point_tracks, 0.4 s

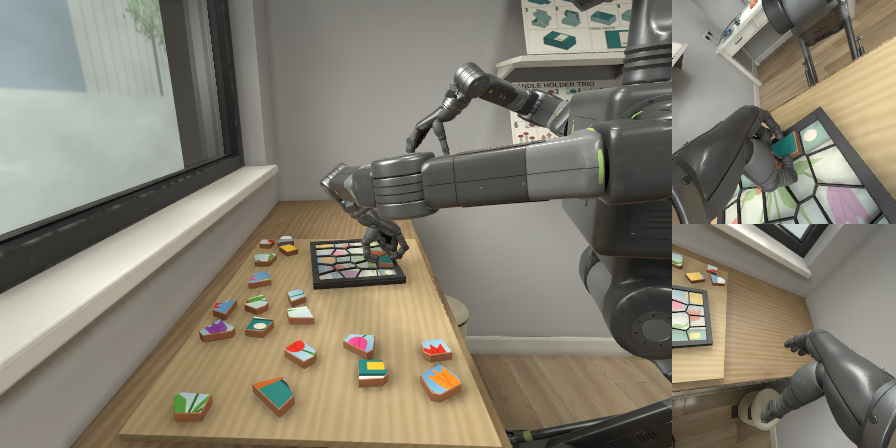R 267 -201 1057, 3 95 30, -81 -16 57, 96, tips 15 -12 123, 21 106 124, 4 106 125, -13 107 122, -28 104 102. L 118 91 887, 2 95 30, -100 4 -7, 15, tips 17 -26 107, 17 -67 108, 7 -45 62, -10 -43 56, -22 -41 51. Base. Camera 395, -3 -95 -31
0: (428.8, 110.5, 1.020)
1: (446.4, 154.7, 1.024)
2: (408.4, 152.8, 1.090)
3: (0.015, -0.012, 0.123)
4: (0.021, 0.106, 0.124)
5: (0.004, 0.106, 0.125)
6: (-0.013, 0.107, 0.122)
7: (-0.028, 0.104, 0.102)
10: (384.3, 213.1, 0.851)
11: (376.3, 260.8, 0.886)
12: (390.5, 260.1, 0.888)
13: (0.017, -0.026, 0.107)
14: (0.017, -0.067, 0.108)
15: (0.007, -0.045, 0.062)
16: (-0.010, -0.043, 0.056)
17: (-0.022, -0.041, 0.051)
base: (0.000, 0.000, 0.000)

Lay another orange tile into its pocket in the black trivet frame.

0: (428.9, 110.5, 1.020)
1: (446.4, 154.7, 1.024)
2: (408.5, 152.7, 1.090)
10: (384.3, 213.5, 0.851)
11: (376.9, 261.1, 0.887)
12: (389.7, 260.5, 0.889)
13: (0.017, -0.027, 0.106)
14: (0.018, -0.065, 0.108)
17: (-0.021, -0.042, 0.052)
